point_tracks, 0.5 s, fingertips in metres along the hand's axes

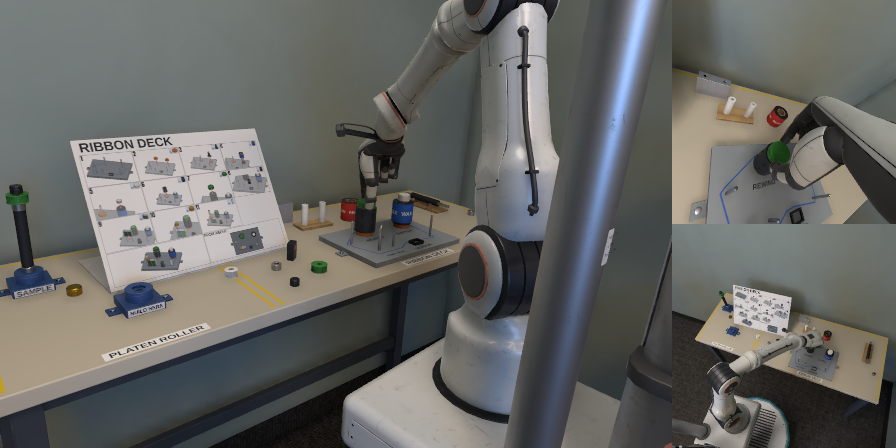R 79 -62 1274, -6 91 41, -8 -41 91, 22, tips 21 36 176, 21 97 178, 9 62 97, -14 57 87, -30 56 78. Base. Camera 450, 5 -95 -32
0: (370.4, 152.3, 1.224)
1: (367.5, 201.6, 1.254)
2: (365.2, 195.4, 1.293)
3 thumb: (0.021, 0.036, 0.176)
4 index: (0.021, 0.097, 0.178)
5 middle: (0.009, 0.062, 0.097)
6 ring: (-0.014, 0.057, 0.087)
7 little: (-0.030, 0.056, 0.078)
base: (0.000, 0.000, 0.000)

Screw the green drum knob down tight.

0: (369.5, 152.1, 1.224)
1: (366.0, 200.3, 1.261)
2: (366.4, 196.5, 1.285)
3 thumb: (0.025, 0.076, 0.164)
4 index: (0.027, 0.058, 0.164)
5 middle: (0.009, 0.063, 0.091)
6 ring: (-0.014, 0.060, 0.080)
7 little: (-0.030, 0.058, 0.073)
